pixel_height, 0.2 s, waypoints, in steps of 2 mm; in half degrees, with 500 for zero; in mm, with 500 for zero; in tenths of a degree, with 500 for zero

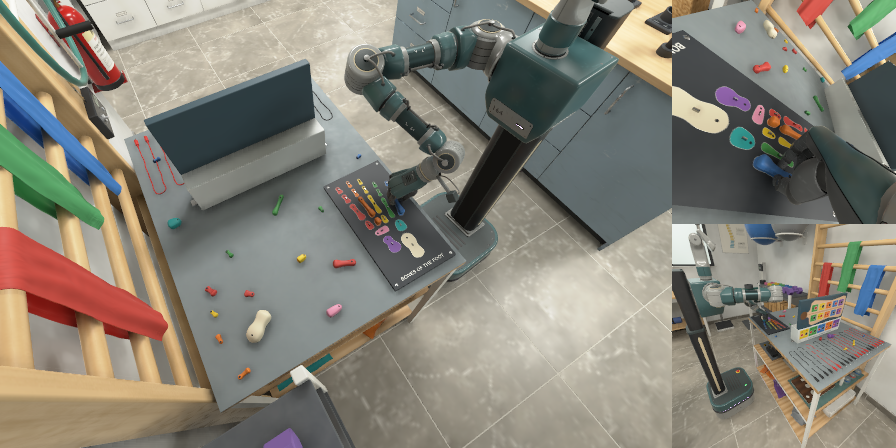R 173 860 555, -5 99 15, -97 -1 -24, 1, tips 15 36 124, 16 59 125, 7 44 67, -10 42 59, -21 40 54. Base. Camera 1692, -2 88 48, 100 2 0

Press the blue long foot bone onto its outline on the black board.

R396201414500500500499t501505499i501495499m500500500r500500499l500500499 B500500500
